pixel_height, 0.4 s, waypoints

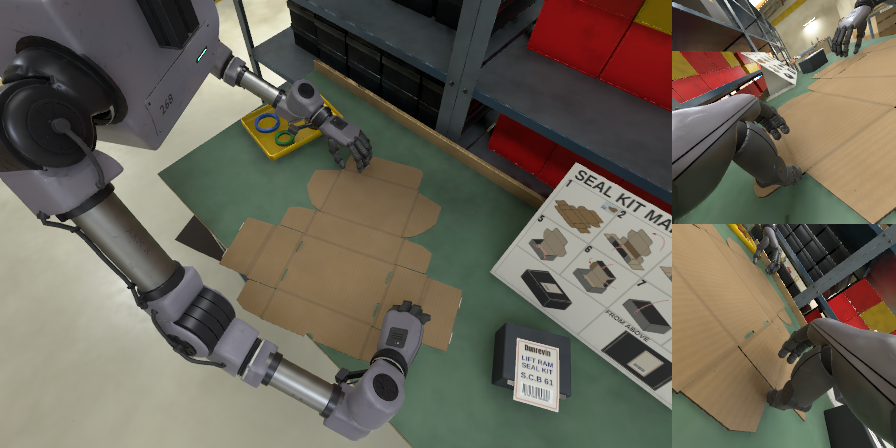R 93 816 230, 34 91 24, 18 -31 93, 50, tips 14 14 124, 23 79 126, 5 79 125, -14 80 122, -35 80 109. L -8 814 687, 26 91 -31, -78 39 49, 51, tips 15 -13 124, 23 -79 125, 5 -79 125, -14 -80 122, -35 -80 110. Base. Camera 841, -5 85 52, 100 6 0

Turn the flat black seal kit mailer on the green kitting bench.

R372338025500500500501t501500500i500500500m500500500r500500500 L384165027503504501498t500498500i500499501m500500500r500500500l500500500 B500500500
